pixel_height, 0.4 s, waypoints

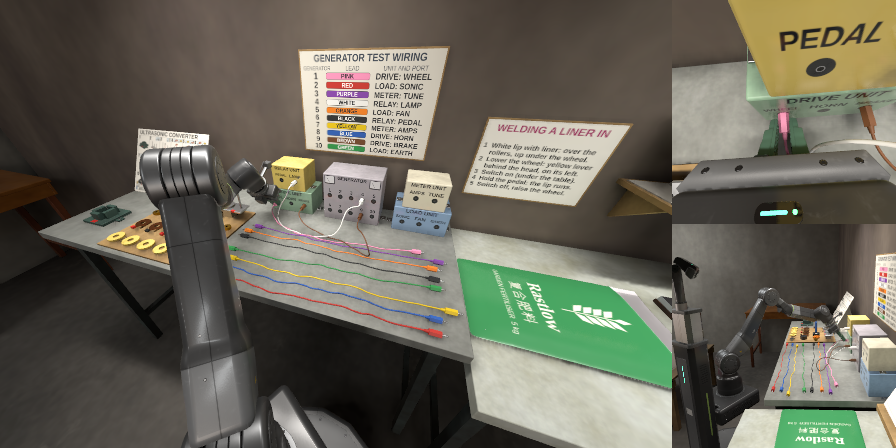R -251 450 815, 18 79 59, 95 0 -30, 15. Base. Head -42 34. Camera 500, 0 57 82, 100 0 0

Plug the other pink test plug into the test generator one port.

R274201051500500500511 B500500500
